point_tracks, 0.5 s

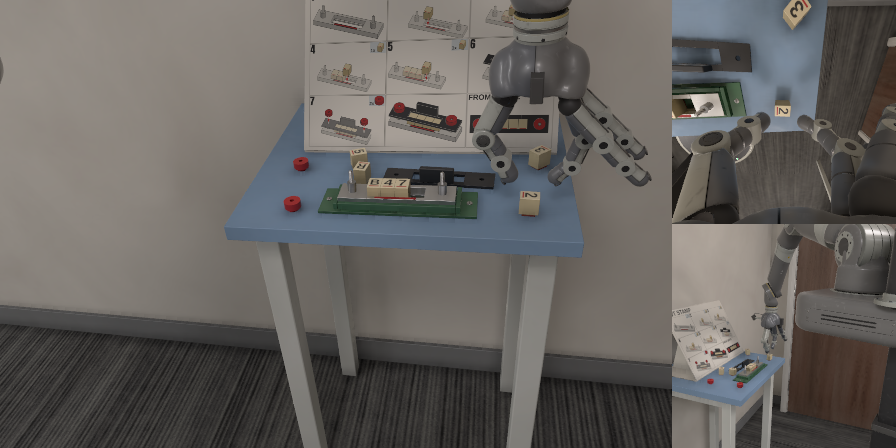R 260 -73 763, 15 81 56, 95 5 -32, 36, tips 0 -31 176, 30 124 157, 0 29 178, -30 122 159. Base. Camera 477, -11 -81 -57
0: (536.6, 81.1, 0.695)
1: (510.0, 167.3, 0.772)
2: (555.0, 168.1, 0.753)
3: (0.000, -0.031, 0.176)
4: (0.030, 0.124, 0.157)
5: (0.000, 0.029, 0.178)
6: (-0.030, 0.122, 0.159)
base: (0.000, 0.000, 0.000)

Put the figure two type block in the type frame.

0: (534.8, 96.8, 0.707)
1: (508.9, 180.1, 0.784)
2: (553.2, 181.1, 0.766)
6: (-0.030, 0.126, 0.156)
